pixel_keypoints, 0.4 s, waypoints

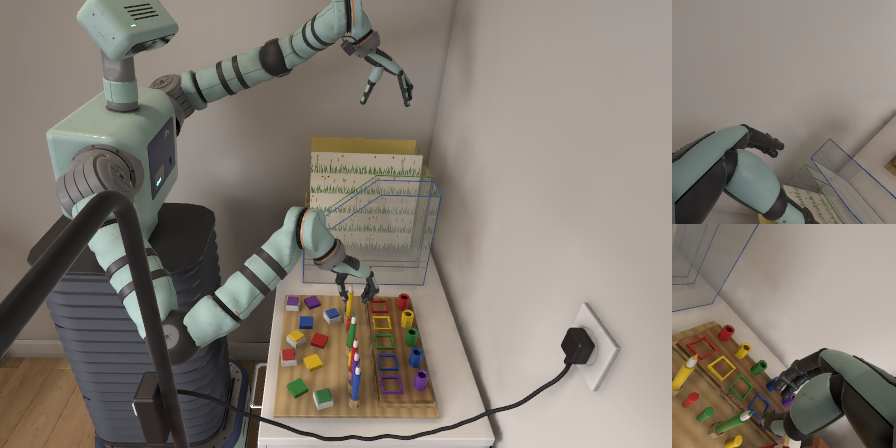R 39 149 923, -1 84 54, 100 -1 3, 25, tips 13 20 105, 20 58 106, 5 59 105. L 112 -278 1016, -5 84 54, -100 -2 -5, 81, tips 13 10 103, 18 -89 104, 3 -90 105. Camera 799, 5 -84 -54

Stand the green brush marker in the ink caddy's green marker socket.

R519565530505632528529631528t500500500i500500500m500500500 L554232500
